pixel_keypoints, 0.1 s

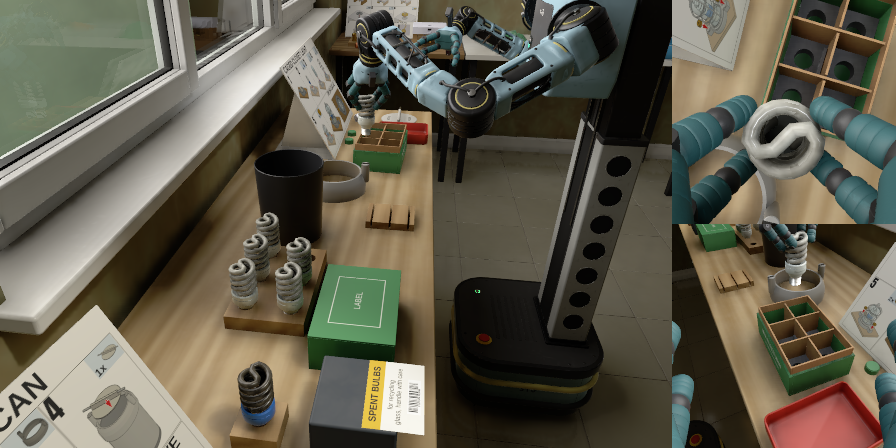R 296 -509 1568, -53 66 -53, -83 -28 48, 112, tips 19 -66 131, 19 66 131, -19 66 131, -19 -66 131. L 81 -321 1355, -3 53 85, 100 -4 6, 28, tips 19 22 130, 19 -23 131, -19 -23 131, -19 22 131. Base. Camera 1373, 0 -86 -51

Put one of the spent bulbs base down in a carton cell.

R613218500t500500500i500500500m500500500r500500500 L533254549540306543528306548t500489497i500518494m500518494r500482494
